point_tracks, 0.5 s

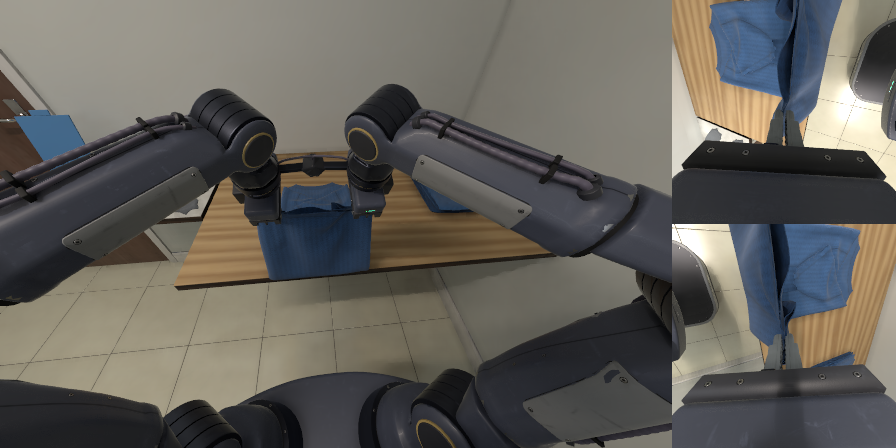R 44 -36 472, -5 35 93, -10 -93 35, 4. L -123 -24 459, -5 35 93, 9 93 -35, 3. Base. Head -6 45. Camera 555, 0 -71 -71
0: (365.7, 174.3, 0.360)
1: (356.6, 211.4, 0.467)
2: (355.0, 201.0, 0.476)
10: (259.4, 180.4, 0.347)
11: (275.1, 216.7, 0.455)
12: (275.1, 206.3, 0.463)
base: (0.000, 0.000, 0.000)
head: (-0.106, 0.787)

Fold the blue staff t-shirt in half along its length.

0: (365.9, 174.0, 0.361)
1: (356.6, 210.5, 0.469)
2: (355.3, 201.4, 0.477)
10: (260.0, 180.0, 0.348)
11: (275.5, 215.6, 0.457)
12: (275.4, 206.7, 0.464)
base: (0.138, -0.001, 0.001)
head: (-0.104, 0.786)
